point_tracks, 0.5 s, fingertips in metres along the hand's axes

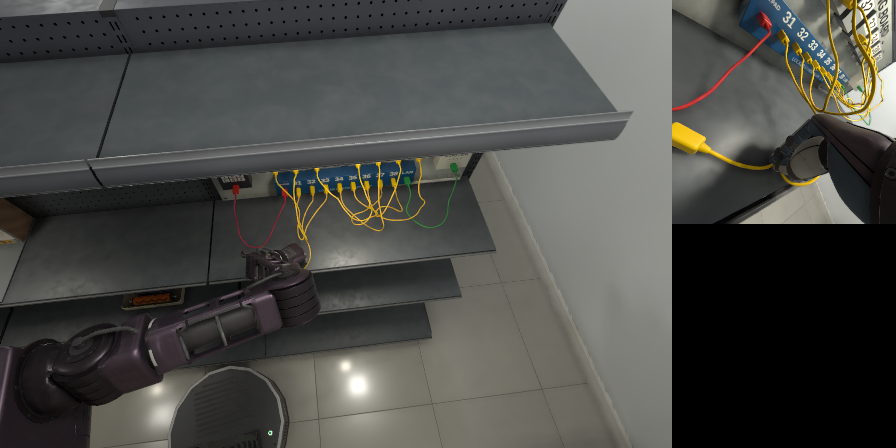R -127 115 1019, 7 48 88, 64 -69 33, 0, tips 12 34 105, 21 37 104, 6 42 107, -11 38 103, -23 40 92. Base. Camera 2001, -1 -50 -87
0: (285.8, 243.9, 0.913)
1: (291.3, 262.8, 1.015)
2: (295.8, 258.1, 1.022)
3 thumb: (0.012, 0.034, 0.105)
4 index: (0.021, 0.037, 0.104)
5 middle: (0.006, 0.042, 0.107)
6 ring: (-0.011, 0.038, 0.103)
7 little: (-0.023, 0.040, 0.092)
base: (0.000, 0.000, 0.000)

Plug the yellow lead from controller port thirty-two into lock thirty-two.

0: (288.0, 246.6, 0.912)
1: (293.2, 265.4, 1.014)
2: (297.8, 260.8, 1.020)
3 thumb: (0.015, 0.056, 0.095)
4 index: (0.016, 0.030, 0.100)
5 middle: (0.004, 0.033, 0.102)
